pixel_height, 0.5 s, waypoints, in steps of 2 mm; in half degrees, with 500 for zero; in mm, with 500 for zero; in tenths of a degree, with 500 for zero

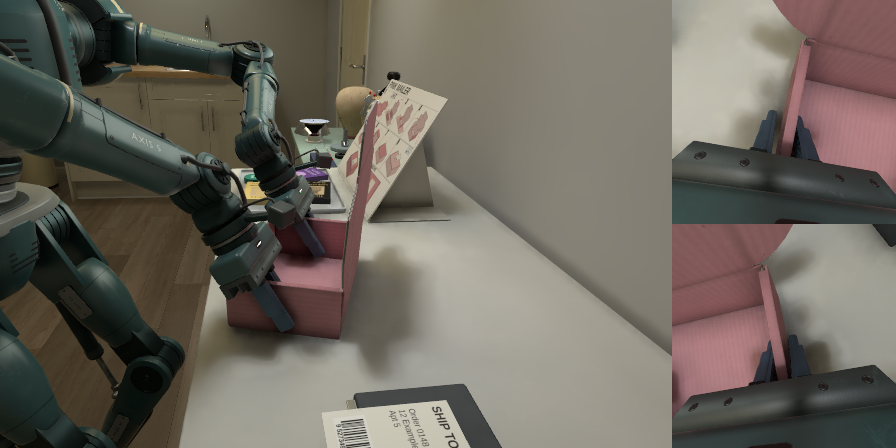R -55 354 518, 51 86 -8, -15 0 -99, 15. L -19 356 747, 51 86 -3, -15 6 -99, 23. Base. Camera 1179, 1 39 92, 100 -3 0

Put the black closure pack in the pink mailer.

R264264452502471496515 L311196455496506500552 B500500500
